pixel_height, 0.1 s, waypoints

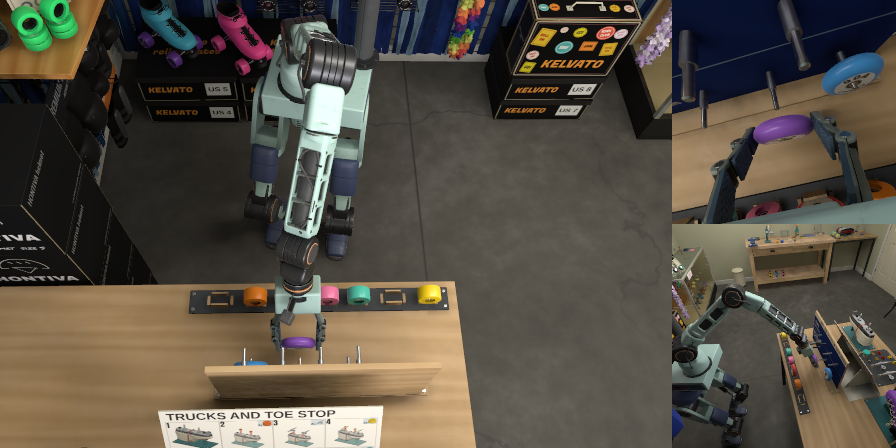R -32 1305 370, 0 91 -41, -100 -1 -3, 78. Base. Camera 1400, 4 89 46, 100 -4 0

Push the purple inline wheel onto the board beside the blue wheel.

R299345094499500499488 B500500500
